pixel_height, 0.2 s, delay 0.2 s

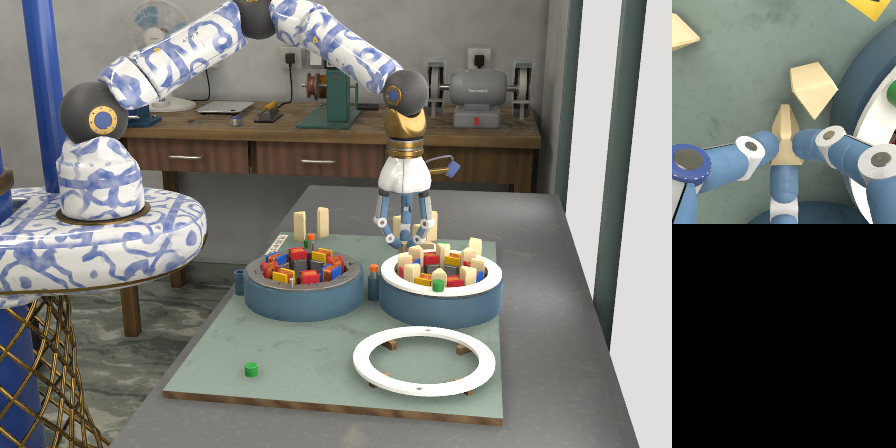R 112 455 1302, 1 100 0, -16 0 -99, 10, tips 0 -12 146, 12 7 146, -11 6 146. Base. Camera 528, 0 31 95, 100 1 0

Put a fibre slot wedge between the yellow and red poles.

R400225099500497500490t500510495i488493493m512493493 B500500500
